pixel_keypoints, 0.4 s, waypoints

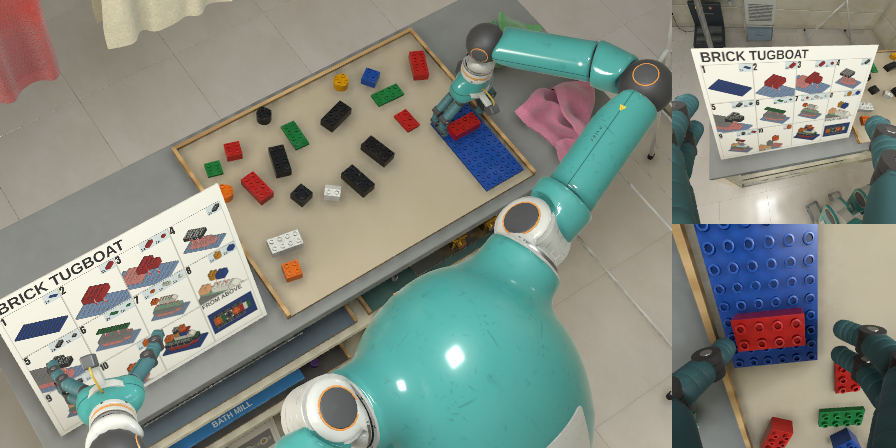R 253 -215 2031, -8 49 87, -85 42 -32, 77, tips 0 -48 145, 12 46 147, -12 46 147. L -322 186 1411, -25 -41 88, 94 -33 11, 126, tips 0 75 145, 12 -74 147, -12 -74 147. Base. Camera 1720, 5 -48 -87

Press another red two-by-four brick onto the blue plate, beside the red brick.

R569311480585364477534366486t500499500i500501500m500501500 L276768500 B500500500
